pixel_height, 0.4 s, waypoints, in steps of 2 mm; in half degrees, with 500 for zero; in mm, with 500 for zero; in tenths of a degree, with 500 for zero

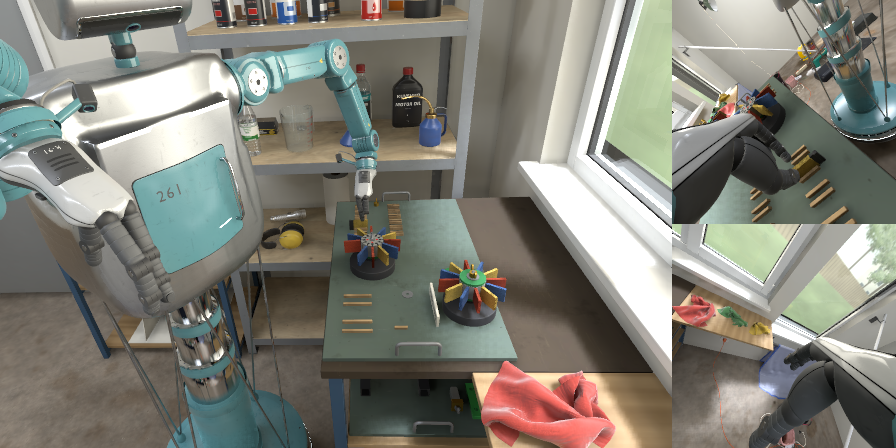R -224 253 340, 0 100 0, 81 0 -58, 96, tips 15 -12 123, 21 106 124, 4 106 125. L 43 674 1154, 0 100 0, 4 0 100, 6, tips 15 -32 124, 15 -62 126, 6 -44 74. Base. Camera 1541, -3 52 85, 100 6 0

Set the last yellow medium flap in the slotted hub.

R123273644 L361219423500499499496t500497500i501505500m500500500 B500500500
